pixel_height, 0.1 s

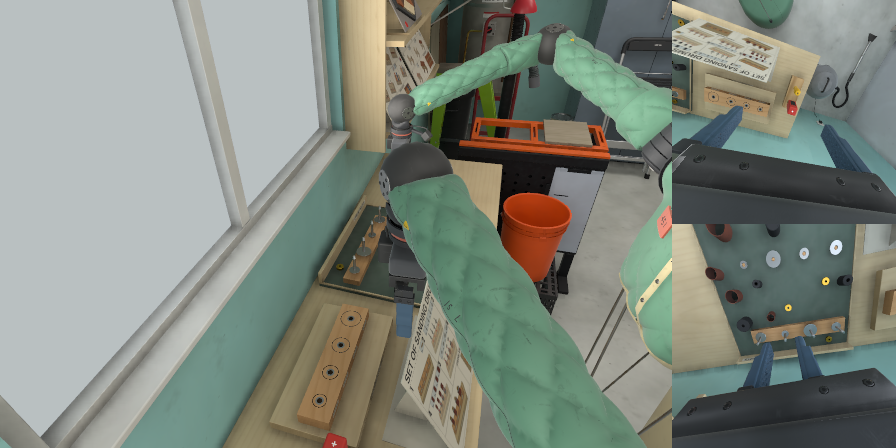R 172 702 1254, 0 100 0, -29 0 -96, 32. L 80 474 449, 0 100 0, -26 0 -97, 110. Base. Camera 1058, -4 59 81, 100 6 0

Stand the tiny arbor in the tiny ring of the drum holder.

R393179310500500501500 L409297584 B500500500
